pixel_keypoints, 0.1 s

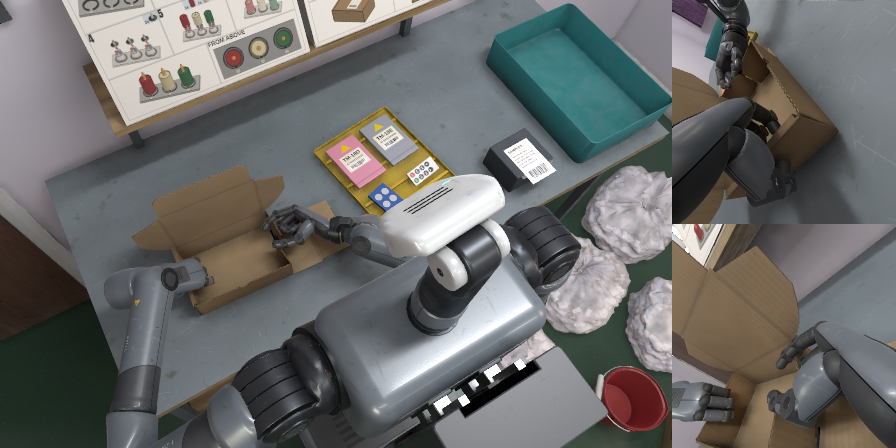R -145 27 1225, -87 49 -8, -47 -75 47, 18, tips 19 24 120, 26 71 125, 6 45 63, -14 43 56. L -328 138 1210, -21 21 95, -89 37 -28, 5, tips 18 -31 107, 25 -54 105, 6 -50 69, -14 -43 56. Base. Camera 1189, 3 -44 -90

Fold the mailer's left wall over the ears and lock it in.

R484467489444521486433494493t498480501i502516496m500499512r500497511 L351585493351591496359586494t501490497i500499500m500502499r500500501
